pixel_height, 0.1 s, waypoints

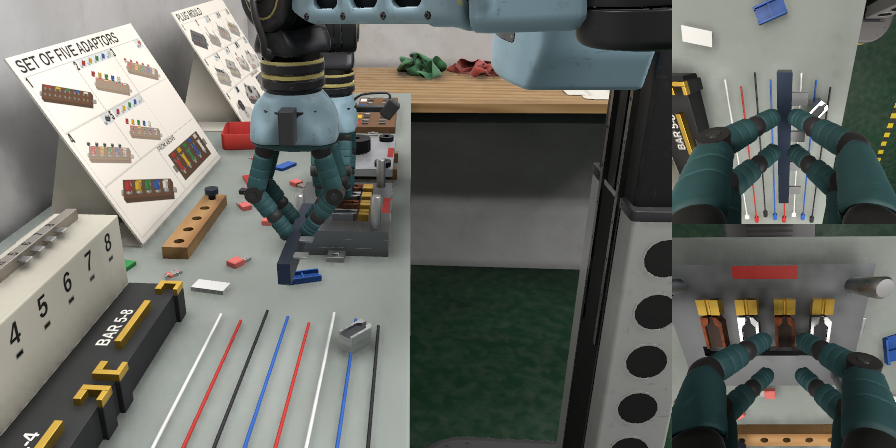R -8 319 907, 0 100 0, -10 0 -99, 20, tips 19 -18 131, 19 18 131, -19 18 131, -19 -18 131. L -42 257 626, 0 100 0, 99 0 -11, 5, tips 19 11 130, 19 -10 130, -19 -10 130, -19 11 130. Base. Camera 392, -1 39 92, 100 2 0

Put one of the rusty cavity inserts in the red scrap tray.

R334191063500500500501t500500500i500500500m500500500r500501499 L298218136500500499495t500478488i499538470m499538469r499463472 B500500500
